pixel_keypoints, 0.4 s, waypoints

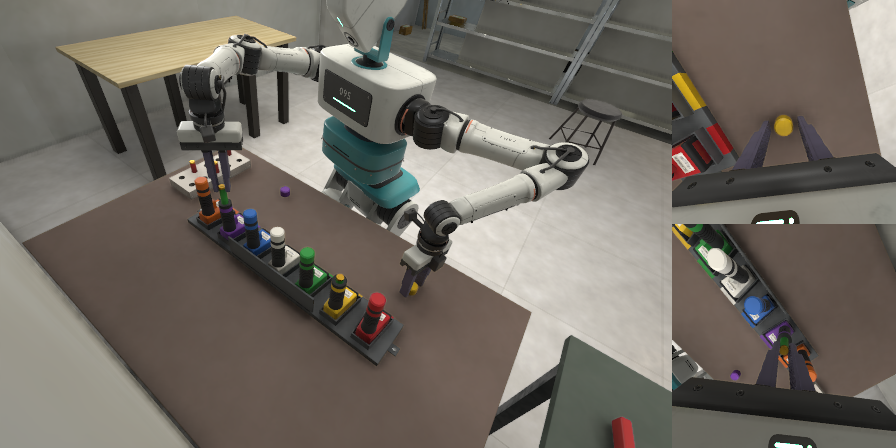R -288 -96 830, -8 70 71, -99 4 -15, 16. L 208 169 896, -9 71 70, 78 -39 48, 50. Base. Camera 747, 9 -71 -70

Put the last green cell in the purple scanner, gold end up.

R380400534392458529384458532 L587549500
